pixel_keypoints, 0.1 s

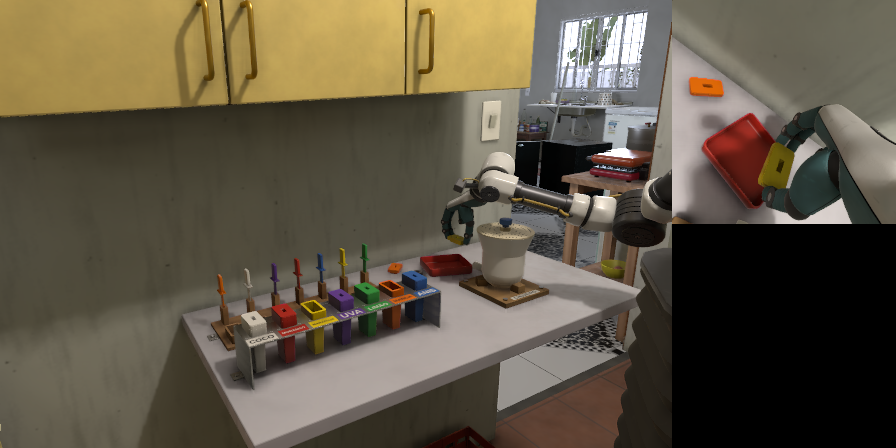R 327 34 1311, 2 95 30, -49 -25 83, 47, tips 15 16 124, 23 78 125, 6 78 125, -10 41 57, -22 41 51. Base. Camera 517, -3 -96 -28

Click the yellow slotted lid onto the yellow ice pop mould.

R615458466619529470607520464t503537489i499481496m499482495r500501499l501499500 B500500500
